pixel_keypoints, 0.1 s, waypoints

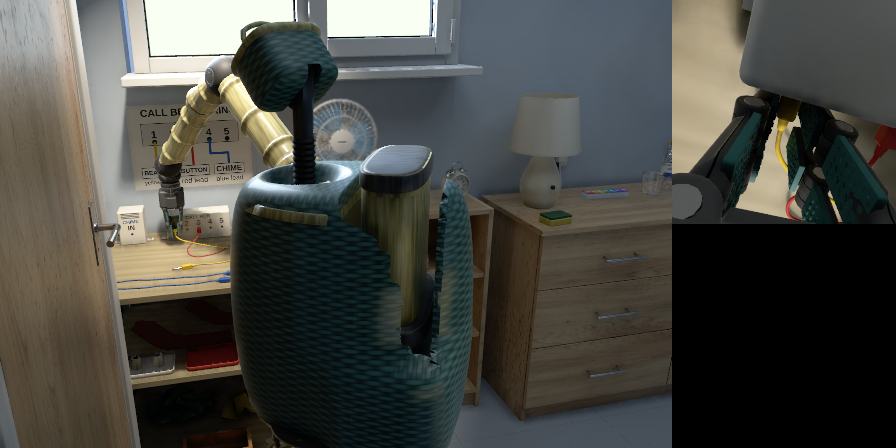R -553 21 2005, 1 94 33, 97 -8 22, 18. Base. Camera 707, -1 -95 -32

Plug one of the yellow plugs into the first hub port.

R336458500332508499347507500
